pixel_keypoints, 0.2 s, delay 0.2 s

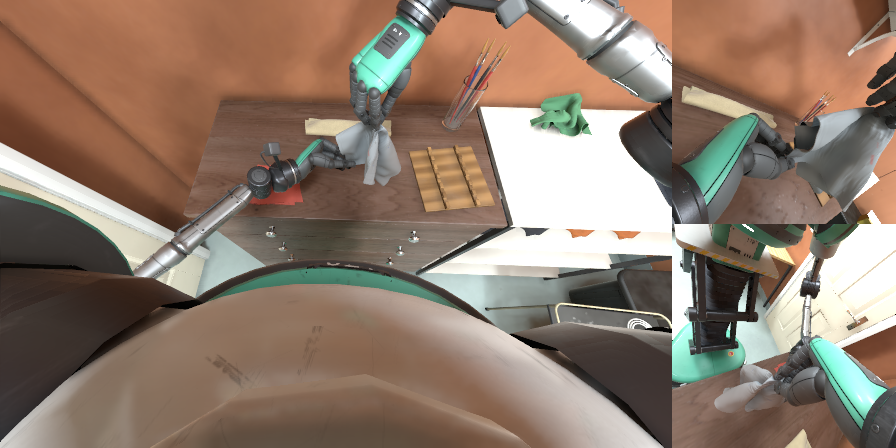R 72 -187 408, 0 37 93, -79 57 -23, 0, tips 14 37 124, 21 50 125, 3 48 125, -12 47 122, -27 49 109. L 35 -158 552, 97 17 16, -9 92 -39, 0, tips 15 -37 126, 22 -49 125, 4 -48 126, -12 -47 122, -28 -49 109. Base. Head 6 66. Camera 720, 0 -38 -92

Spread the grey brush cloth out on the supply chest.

R557248525546348517537355519t501511497i499492497m501498499r500501500l500501500 L455373449503401478503391478t501485495i499508497m500504498r500500500l500500500 B500500500
